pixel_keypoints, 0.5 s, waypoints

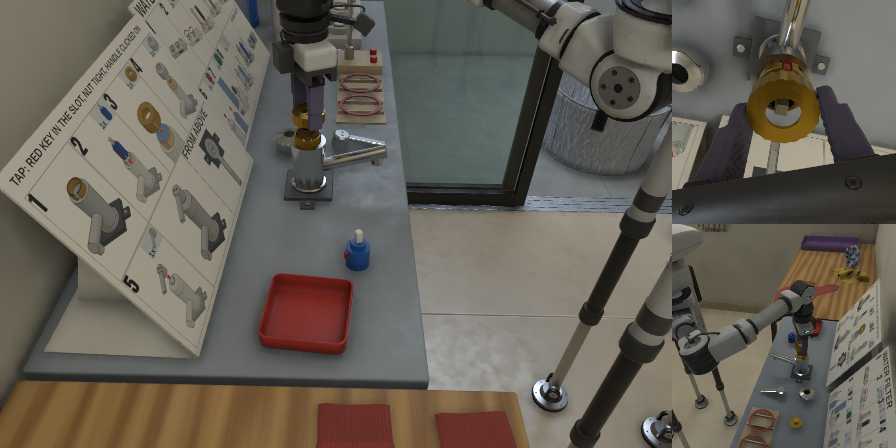R -44 -170 852, -1 76 65, 42 60 -69, 49. Camera 575, 1 -75 -66

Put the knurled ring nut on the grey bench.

R461213448456321449471348456
